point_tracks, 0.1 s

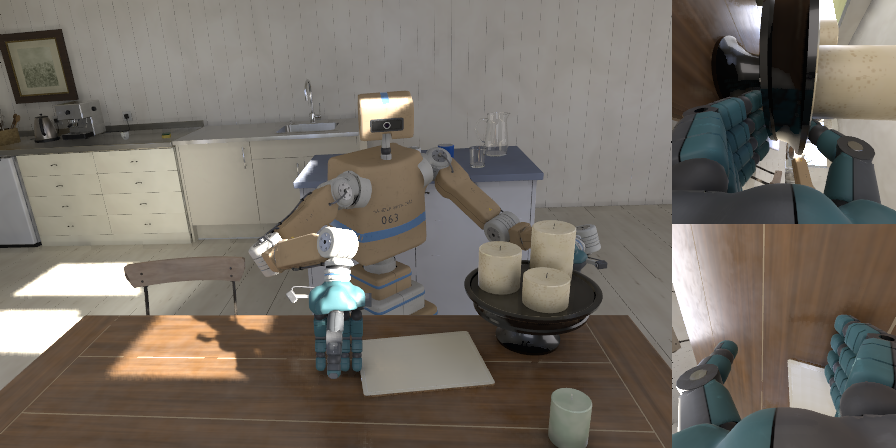R 1 305 1107, -1 98 -19, 7 19 98, 140, tips 0 -84 180, 43 81 184, 14 81 184, -14 81 184, -43 81 184. L 528 133 1334, -77 33 -55, -11 -91 -39, 46, tips 0 35 178, 43 -36 184, 14 -36 184, -14 -36 184, -43 -36 184. Camera 736, -7 -94 -34
0: (336.1, 306.8, 1.130)
1: (333.1, 365.3, 1.029)
2: (337.8, 359.5, 1.185)
3: (0.000, -0.084, 0.180)
4: (0.043, 0.081, 0.184)
5: (0.014, 0.081, 0.184)
6: (-0.014, 0.081, 0.184)
7: (-0.043, 0.081, 0.184)
10: (558.4, 256.5, 1.400)
11: (535.3, 262.2, 1.321)
12: (534.2, 283.9, 1.346)
13: (0.000, 0.035, 0.178)
14: (0.043, -0.036, 0.184)
15: (0.014, -0.036, 0.184)
16: (-0.014, -0.036, 0.184)
17: (-0.043, -0.036, 0.184)

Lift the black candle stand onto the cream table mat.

0: (346.0, 304.7, 1.134)
1: (346.0, 362.8, 1.033)
2: (347.3, 357.4, 1.190)
3: (0.000, -0.084, 0.181)
7: (-0.043, 0.082, 0.184)
10: (558.4, 257.0, 1.400)
11: (535.2, 264.9, 1.324)
12: (534.3, 281.7, 1.344)
13: (0.000, 0.013, 0.171)
14: (0.043, -0.024, 0.181)
15: (0.014, -0.024, 0.181)
16: (-0.014, -0.024, 0.181)
17: (-0.043, -0.023, 0.181)
